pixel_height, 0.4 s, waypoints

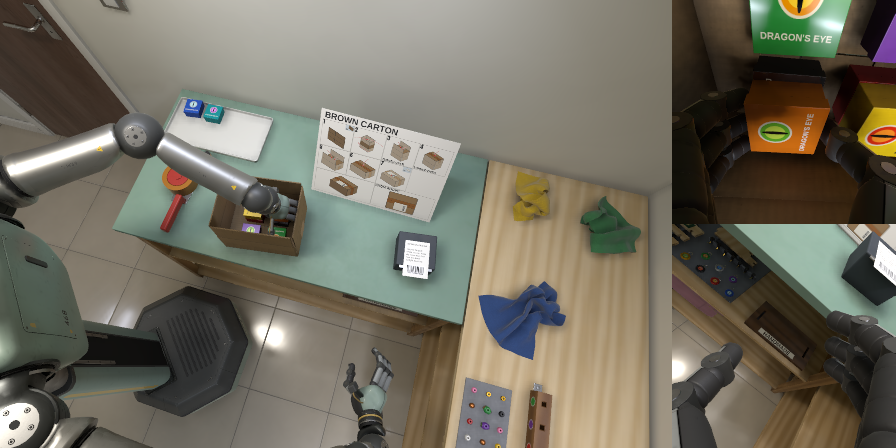R 80 1135 8, -1 56 83, 83 -46 32, 70, tips 0 -45 145, 23 43 147, 0 43 146, -23 43 147. L -183 1159 475, 4 96 27, -99 0 14, 55, tips 0 37 145, 23 -35 147, 0 -35 147, -23 -35 147. Base. Camera 1224, 0 94 35, 100 0 0

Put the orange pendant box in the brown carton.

R365362089500500500501t500500500i500500500m500500500r500500500 L278205099500500500511t500508500i500493500m500493500r500493500 B500500500
